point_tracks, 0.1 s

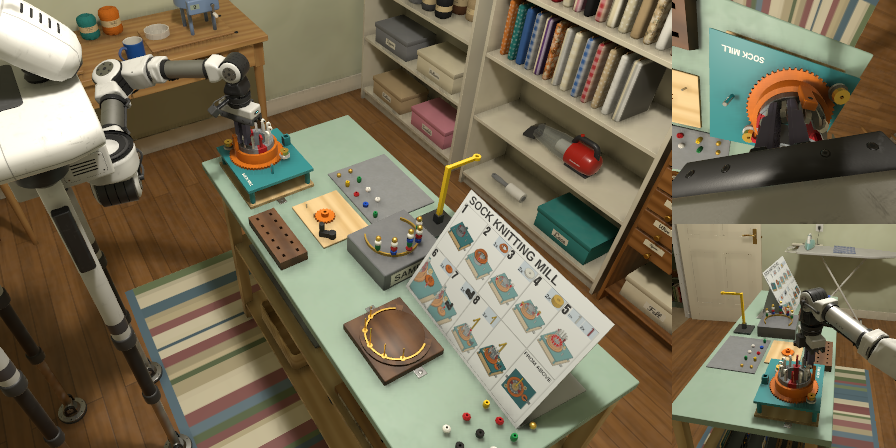R -265 -244 1597, 0 72 69, -87 -34 36, 12. Base. Camera 1083, 0 -72 -69
0: (238.2, 102.0, 1.514)
1: (247.8, 140.0, 1.591)
2: (238.7, 136.8, 1.603)
base: (0.000, 0.000, 0.000)

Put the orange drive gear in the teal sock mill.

0: (237.9, 99.1, 1.508)
1: (248.6, 137.8, 1.584)
2: (237.2, 133.8, 1.598)
